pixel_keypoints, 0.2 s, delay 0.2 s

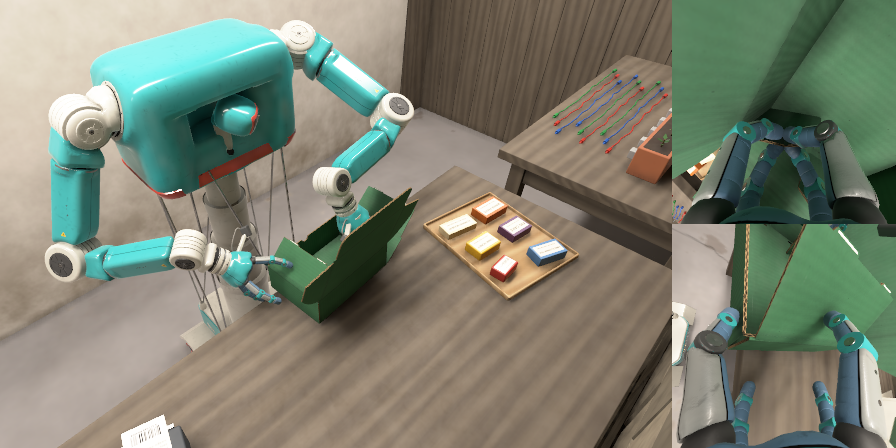R -149 137 1081, 78 38 49, 19 61 -77, 111, tips 0 -65 125, 60 0 126, 0 59 126, -59 0 126. L 80 56 1174, 42 72 56, -74 63 -25, 2, tips 0 8 117, 10 0 119, 0 -7 118, -7 0 118. Base. Camera 1676, -2 -74 -67

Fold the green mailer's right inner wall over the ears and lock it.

R401560490435558499447611516t500508500i494500500m500495499r505500499 L512486511528538513532533511t500479482i465500465m500532468r532500467 B500500500
